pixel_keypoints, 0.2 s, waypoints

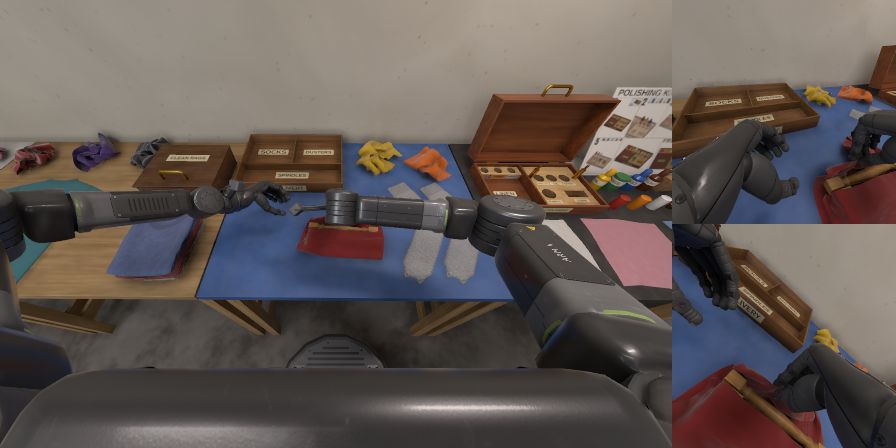R -9 -27 697, 0 50 87, -5 -87 50, 0, tips 14 39 125, 22 51 126, 3 49 126, -12 46 122, -28 49 109. L -162 -58 691, 67 43 60, -8 85 -52, 39, tips 15 -20 124, 21 -74 125, 4 -74 125, -13 -75 121, -27 -77 109. Base. Head 0 54. Camera 623, 0 -58 -82

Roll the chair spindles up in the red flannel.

R497456446497501447497488456t502520492i498488495m502493497r500501500l500501500 L406424470440468476444448470t500500500i500499500m500500500r500500500l500500500 B499500500
